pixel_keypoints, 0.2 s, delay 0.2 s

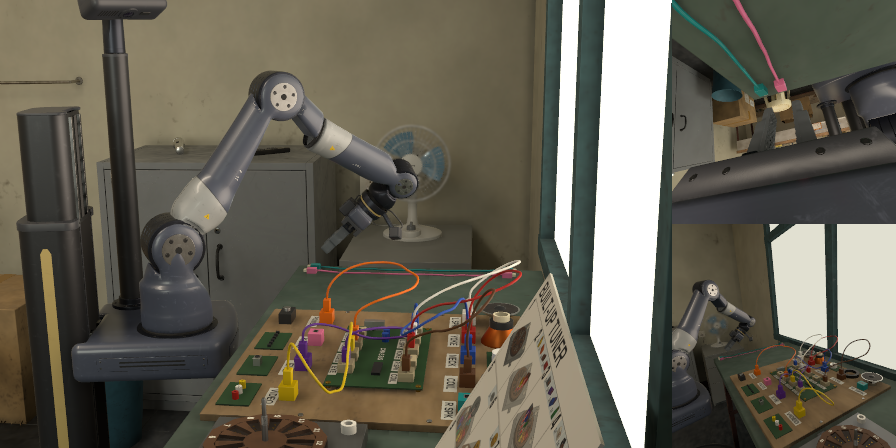R -16 48 1962, -70 66 27, -16 23 -96, 24. Base. Camera 1317, -2 -98 -22

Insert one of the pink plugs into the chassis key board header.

R529499508492543506488551506 B500500500
